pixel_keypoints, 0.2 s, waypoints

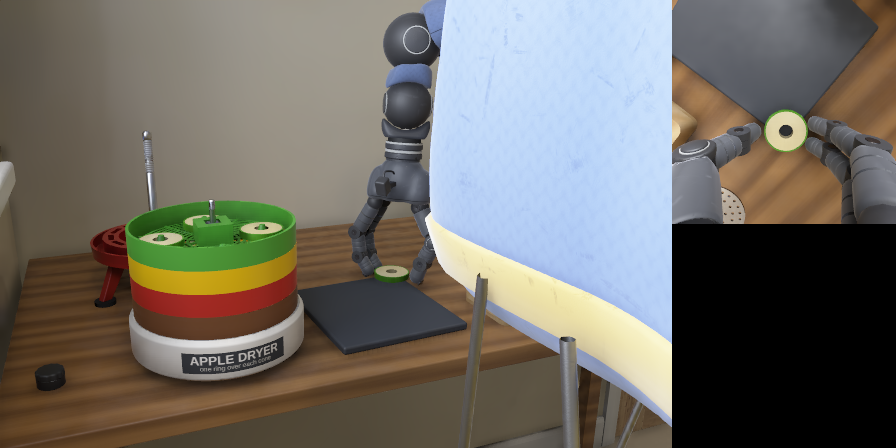R 96 70 1067, -6 98 19, -85 -15 50, 60, tips 0 -42 177, 15 40 178, -15 40 178. Base. Camera 400, 0 -96 -28

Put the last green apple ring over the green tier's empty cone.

R563455500576568503539556498t500505500i500495500m500495500 B500500500
